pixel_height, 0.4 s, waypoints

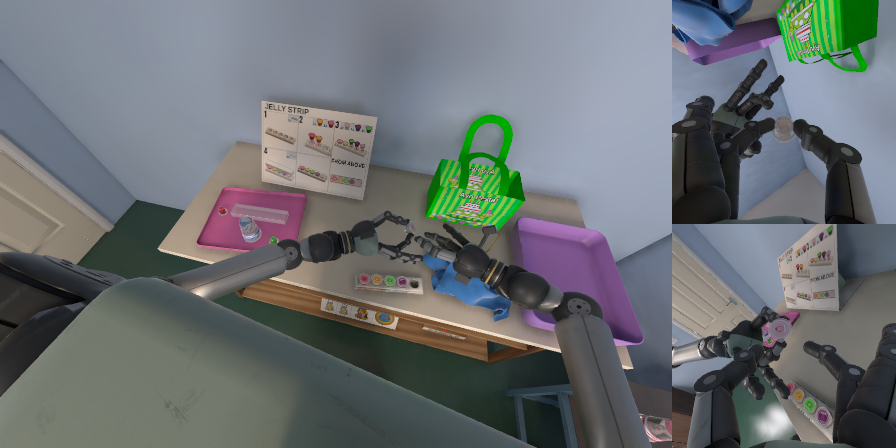R 230 572 351, -74 17 65, 62 55 56, 45, tips 0 -32 145, 23 103 129, 0 31 147, -23 102 129. L 183 578 382, 97 0 24, -22 -36 90, 18, tips 0 19 145, 23 -83 143, 0 -17 146, -23 -80 144. Base. Head 22 55. Camera 789, 0 82 57, 100 0 0

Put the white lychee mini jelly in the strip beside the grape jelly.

R412231214500500501493t500502499i500500500m500496499r500500500 L405229211500500500485t500494498i500500500m500509497r500500500 B500500500 E499500
